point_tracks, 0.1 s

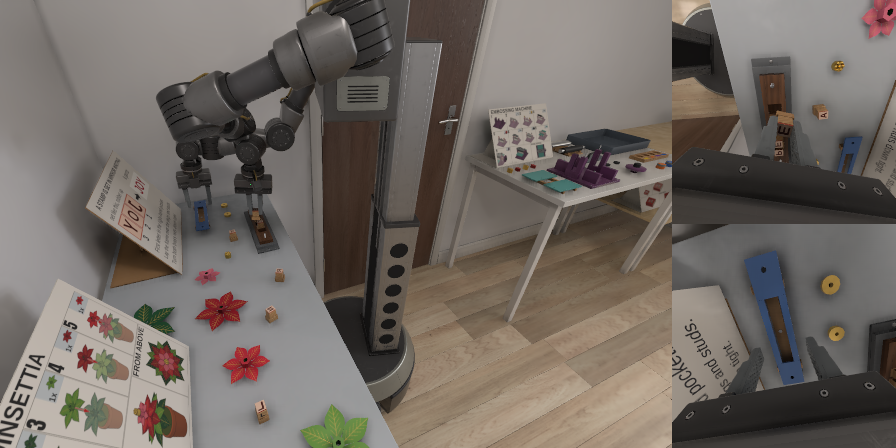R -504 -80 1178, -3 85 53, 93 -18 34, 60. L -263 -45 1043, -8 83 56, -99 0 -14, 19. Base. Camera 1441, 1 -84 -54
0: (191.9, 170.9, 1.114)
1: (187.0, 203.0, 1.164)
2: (210.0, 199.6, 1.191)
10: (252.3, 175.9, 0.976)
11: (248.6, 209.1, 1.040)
12: (260.7, 209.2, 1.046)
base: (0.000, 0.000, 0.000)

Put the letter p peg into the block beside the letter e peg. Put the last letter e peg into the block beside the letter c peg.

0: (189.6, 172.6, 1.120)
1: (185.4, 204.4, 1.171)
2: (208.3, 200.8, 1.197)
10: (254.1, 178.0, 1.003)
11: (255.2, 211.3, 1.065)
12: (261.3, 210.3, 1.071)
